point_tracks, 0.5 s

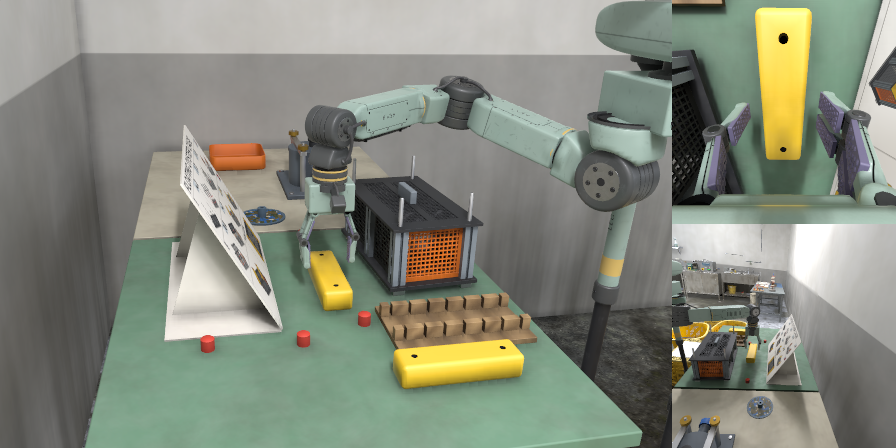R -15 59 1201, -2 93 36, -98 5 -20, 74. Base. Camera 549, 2 -94 -35
0: (328.5, 193.6, 1.158)
1: (351.5, 252.6, 1.210)
2: (302.7, 255.7, 1.192)
base: (0.000, 0.000, 0.000)

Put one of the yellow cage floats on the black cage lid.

0: (328.5, 204.1, 1.166)
1: (351.2, 262.3, 1.218)
2: (302.7, 265.5, 1.199)
